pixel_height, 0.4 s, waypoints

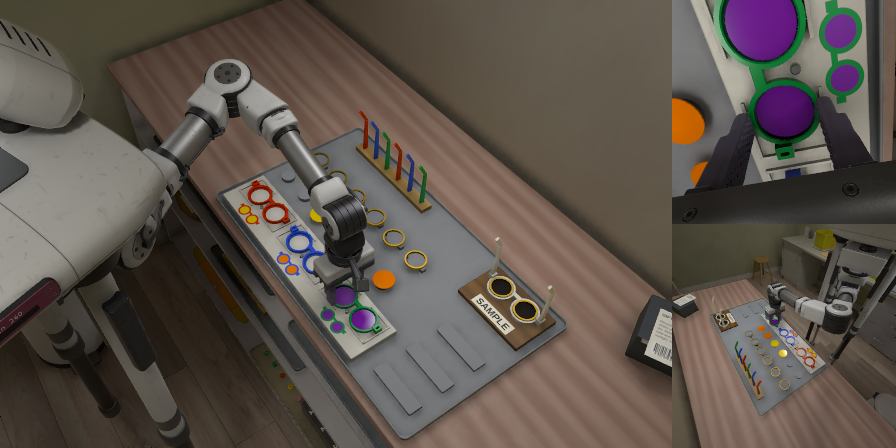R 5 1093 751, 0 100 0, -83 0 -56, 52. Base. Camera 1134, -1 76 65, 100 1 0

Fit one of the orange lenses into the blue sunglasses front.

R358280061500500500509 B500500500
